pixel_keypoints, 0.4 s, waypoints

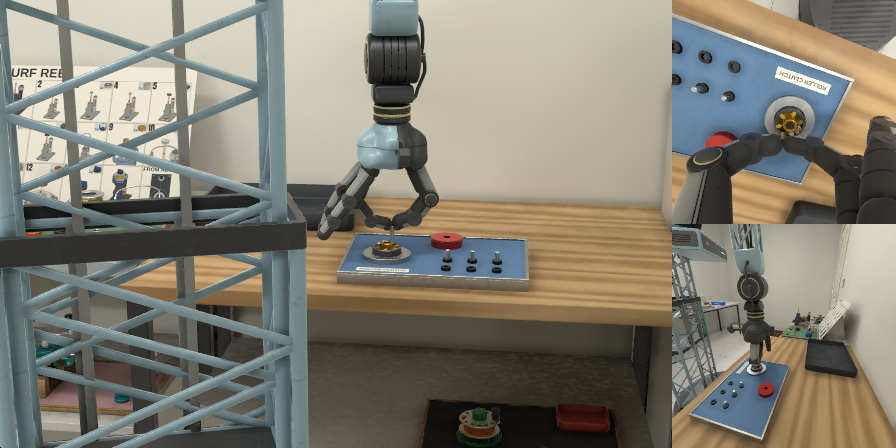R 91 5 1842, 1 96 28, -99 4 -10, 0, tips 0 -14 158, 30 114 166, 0 9 160, -30 106 170. Camera 580, -1 -96 -28

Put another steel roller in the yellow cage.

R554401501561505501547507500t500503498i500500500m500495498r500500500
